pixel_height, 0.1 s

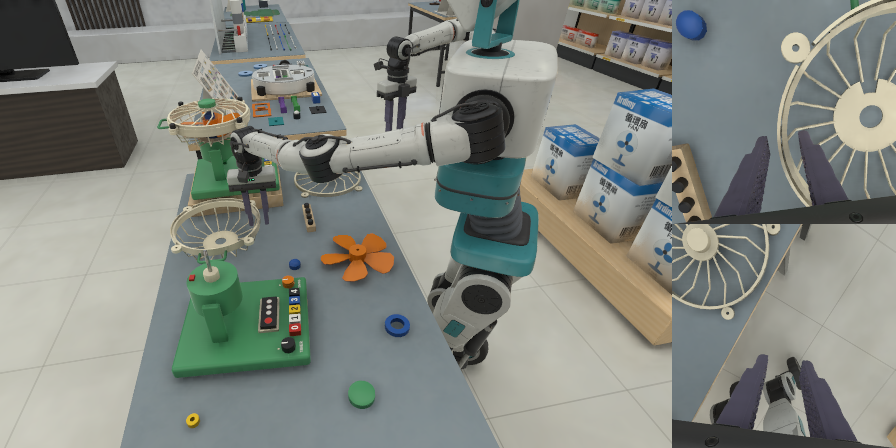R 187 544 1301, 0 100 0, 84 0 54, 38. L -248 690 982, 0 100 0, -99 0 -14, 34. Base. Camera 756, -1 59 81, 100 2 0

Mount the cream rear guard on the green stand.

R393128211 L258219067500500500500 B500500500
